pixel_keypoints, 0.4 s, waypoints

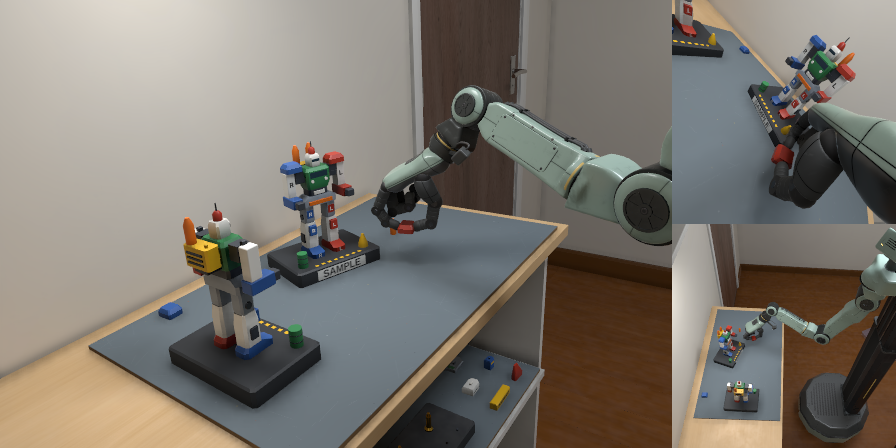R 137 12 1051, 7 92 38, -93 -8 35, 13, tips 23 34 129, 24 77 131, 8 53 76, -13 51 67. Base. Camera 476, -8 -93 -36

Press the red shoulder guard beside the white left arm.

R513384399523483407511485395t501511495i502488495m500500500r500500500 B500500500
